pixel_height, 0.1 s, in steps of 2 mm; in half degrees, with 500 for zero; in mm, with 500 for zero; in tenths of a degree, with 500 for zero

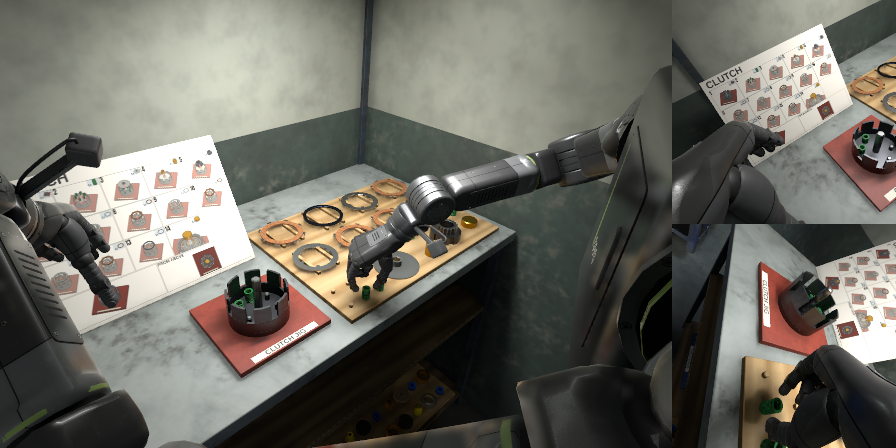R 72 554 666, -3 99 14, -98 0 -19, 16, tips 15 25 124, 15 68 126, 6 43 74, -10 40 66, -22 39 59. L -289 335 423, 29 94 18, 52 0 -86, 96, tips 15 12 123, 21 -106 124, 4 -106 125, -13 -107 122, -28 -104 102. Base. Camera 1349, 1 52 85, 100 -2 0

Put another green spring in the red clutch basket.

R365286395500500500499t500500500i500500500m500500500r500501500l501500500 L102270507 B500500500
